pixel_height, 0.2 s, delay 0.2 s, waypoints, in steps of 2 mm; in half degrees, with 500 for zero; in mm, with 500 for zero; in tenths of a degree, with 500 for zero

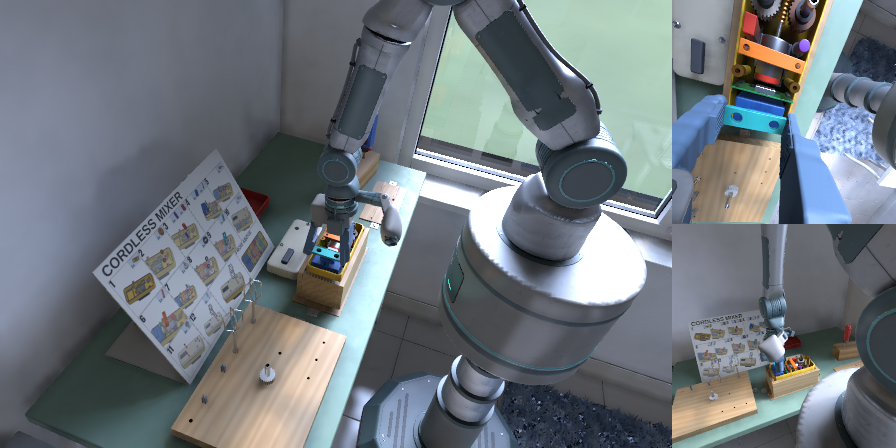R 91 745 740, 13 99 -4, 94 -13 -32, 67. Base. Camera 1661, 7 66 75, 99 -10 0

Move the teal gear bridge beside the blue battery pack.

R341258454500500500497 B500500500
